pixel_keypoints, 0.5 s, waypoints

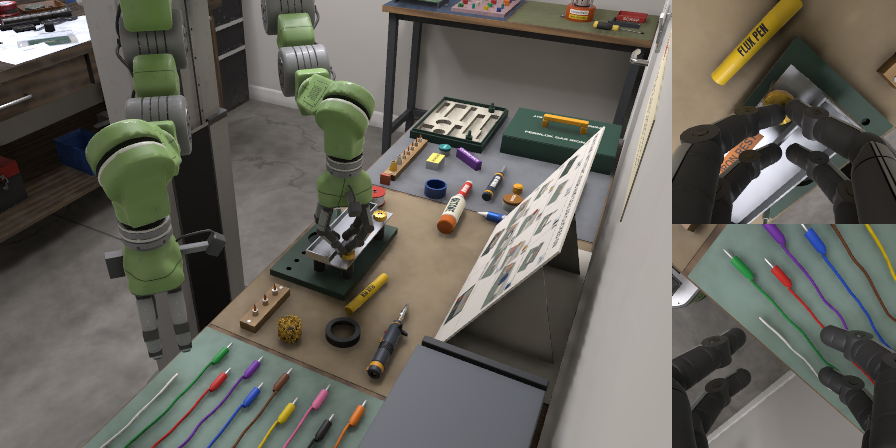R -227 140 787, 0 83 56, 33 52 -79, 56, tips 18 -36 147, 18 36 147, -18 36 147, -18 -36 146. L 13 29 1046, -1 80 60, -99 10 -14, 0, tips 22 8 146, 18 -7 144, -18 -9 146, -18 10 147. Base. Camera 1551, 1 -83 -56

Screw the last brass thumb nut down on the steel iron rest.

R319551497331631496337685500t500501500i500500500m500500500r500500501 L512434492506516498518518493t493498501i500499503m500499500r500500500 B500500500
